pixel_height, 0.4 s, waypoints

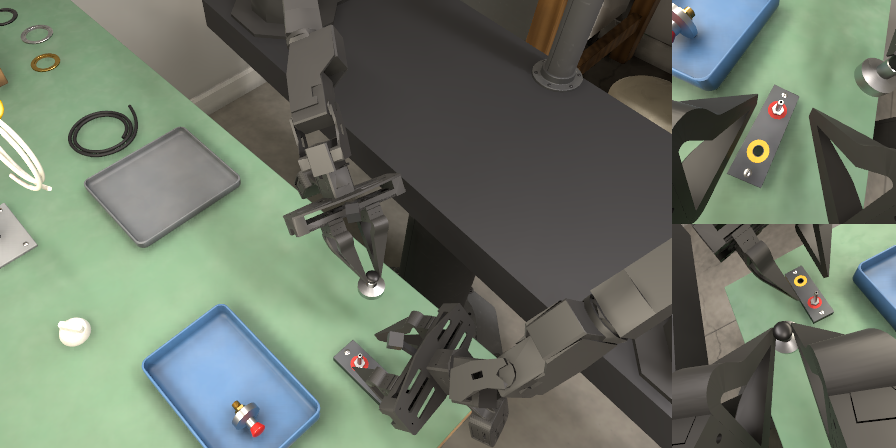R 45 614 388, 33 71 -62, -88 -1 -48, 16. L 50 658 294, -61 68 40, 55 0 84, 50. Camera 706, 1 80 60, 100 -1 0

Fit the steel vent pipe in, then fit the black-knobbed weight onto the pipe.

R355288088497505499490 L387325075496501494504
